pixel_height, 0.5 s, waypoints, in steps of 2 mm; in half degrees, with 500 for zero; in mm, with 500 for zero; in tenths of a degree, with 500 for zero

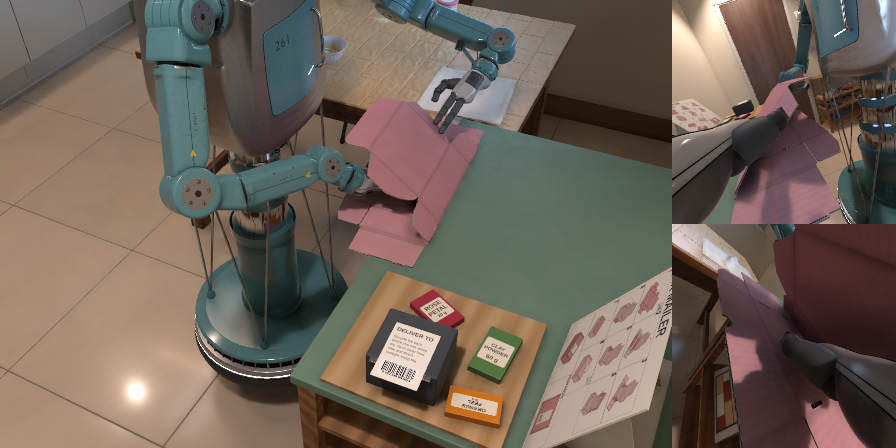R 85 1013 1185, 18 98 5, 94 -19 29, 45, tips 57 91 69, 27 146 94, 6 156 99. L 234 944 1434, -47 88 -6, 33 25 91, 44, tips 58 -91 69, 26 -147 93, 4 -154 101. Base. Camera 1780, -2 66 75, 100 2 0

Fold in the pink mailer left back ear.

R384213380499501506485t502500500i499494505m494498502 L475112439492494477496t500500500i502503503m501501502 B499500500
